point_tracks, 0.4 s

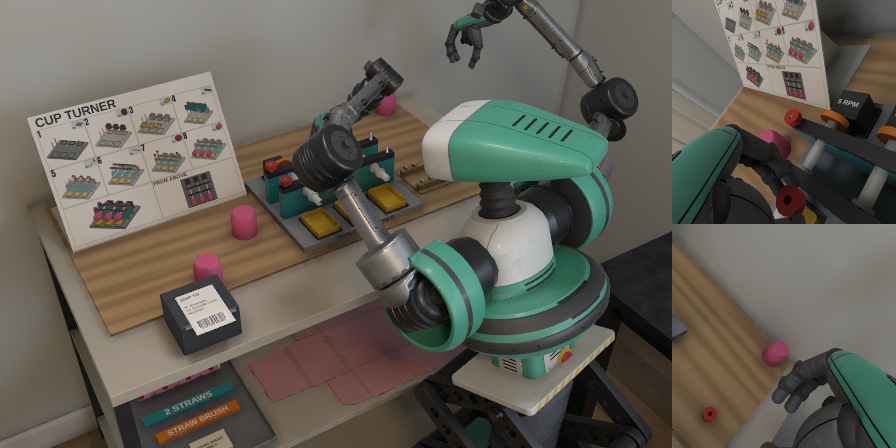R 306 -394 1818, 0 80 61, -69 -43 58, 35, tips 15 22 125, 24 72 126, 6 72 125, -10 40 66, -21 39 59. L -13 -155 1677, -4 80 60, 100 1 5, 20, tips 15 -27 124, 24 -62 126, 7 -62 126, -10 -43 56, -22 -41 51. Base. Camera 1064, -1 -80 -61
0: (467.6, 10.3, 1.746)
1: (471.6, 62.2, 1.803)
2: (453.5, 55.1, 1.834)
3: (0.015, 0.022, 0.125)
4: (0.024, 0.072, 0.126)
5: (0.006, 0.072, 0.125)
6: (-0.010, 0.040, 0.066)
7: (-0.021, 0.039, 0.059)
10: (331.0, 104.3, 1.605)
11: (338.1, 153.1, 1.678)
12: (320.1, 152.8, 1.676)
13: (0.015, -0.027, 0.124)
14: (0.024, -0.062, 0.126)
15: (0.007, -0.062, 0.126)
16: (-0.010, -0.043, 0.056)
17: (-0.022, -0.041, 0.051)
base: (0.000, 0.000, 0.000)

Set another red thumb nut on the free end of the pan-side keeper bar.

0: (467.5, 10.5, 1.746)
1: (471.5, 62.4, 1.803)
2: (453.4, 55.3, 1.835)
3: (0.015, 0.022, 0.124)
5: (0.006, 0.071, 0.125)
7: (-0.022, 0.039, 0.058)
10: (373.1, 92.9, 1.666)
11: (375.0, 140.8, 1.737)
12: (364.6, 138.6, 1.743)
13: (0.016, -0.043, 0.120)
14: (0.023, -0.054, 0.123)
15: (0.006, -0.055, 0.123)
16: (-0.010, -0.042, 0.056)
base: (0.000, 0.000, -0.001)
